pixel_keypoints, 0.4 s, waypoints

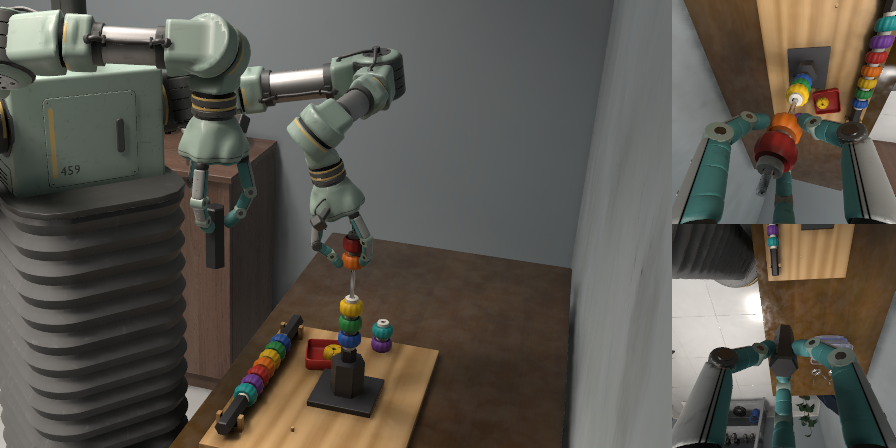R -170 -8 1217, -5 93 38, 67 31 -68, 21, tips 0 -19 146, 17 9 146, -16 8 147. L 29 55 1520, 26 87 42, -95 32 -6, 38, tips 0 26 147, 23 -13 147, -24 -14 147. Base. Camera 925, 5 -92 -38

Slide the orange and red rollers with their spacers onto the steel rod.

R378367500373486496384495504t500509496i490493495m510493494 L485502512502591513524575511t500496499i494503498m506504499 B500500500
